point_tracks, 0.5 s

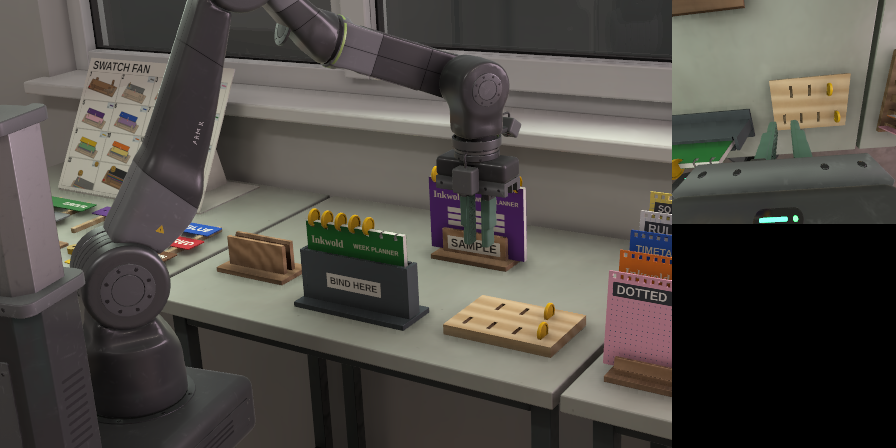R 208 18 1627, 6 94 33, 81 14 -57, 18. Camera 704, -7 -94 -33
0: (476.1, 156.0, 1.587)
1: (466.4, 233.5, 1.637)
2: (489.6, 237.4, 1.616)

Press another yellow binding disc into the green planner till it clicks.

0: (541.8, 199.4, 1.575)
1: (530.6, 276.2, 1.625)
2: (554.8, 280.6, 1.604)
